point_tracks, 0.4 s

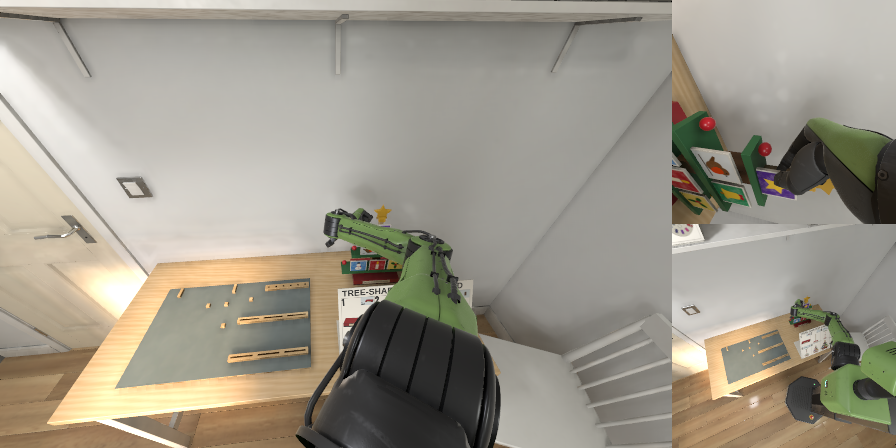R 140 18 855, 81 40 44, -6 -68 73, 0, tips 15 39 124, 17 53 126, 6 45 63, -10 43 55. Base. Head -60 39. Camera 832, 0 -78 -63
0: (347.0, 214.8, 0.802)
1: (372.1, 229.7, 0.848)
2: (371.1, 226.0, 0.862)
3: (0.015, 0.039, 0.124)
4: (0.017, 0.053, 0.126)
5: (0.006, 0.045, 0.063)
6: (-0.010, 0.043, 0.055)
base: (0.000, 0.000, 0.000)
head: (-1.053, 0.677)

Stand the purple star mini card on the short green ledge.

0: (347.0, 215.9, 0.800)
1: (372.2, 230.1, 0.847)
2: (371.2, 226.4, 0.861)
3: (0.018, 0.048, 0.121)
4: (0.018, 0.042, 0.122)
head: (-1.051, 0.677)
